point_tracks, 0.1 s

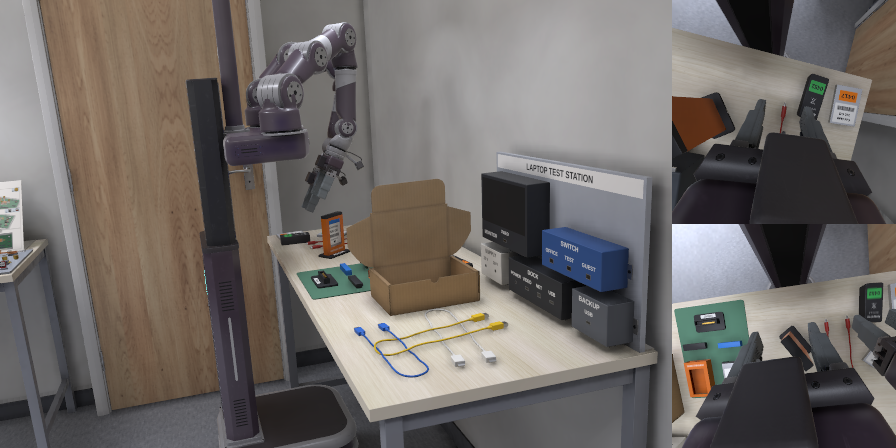R -55 -99 1911, -38 92 6, -29 -19 94, 66. L -96 -60 2082, -40 92 7, -29 -19 94, 51. Base. Camera 540, -7 -97 -22
0: (332.4, 157.3, 1.904)
1: (321.6, 193.9, 1.871)
2: (314.5, 190.2, 1.952)
10: (321.0, 174.1, 2.074)
11: (305.0, 204.2, 2.115)
12: (309.9, 207.5, 2.049)
base: (0.000, 0.000, 0.000)

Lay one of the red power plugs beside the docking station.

0: (332.8, 159.9, 1.907)
1: (321.8, 196.4, 1.876)
2: (315.1, 192.8, 1.952)
10: (323.8, 184.4, 2.087)
11: (308.3, 214.3, 2.124)
12: (312.8, 217.5, 2.065)
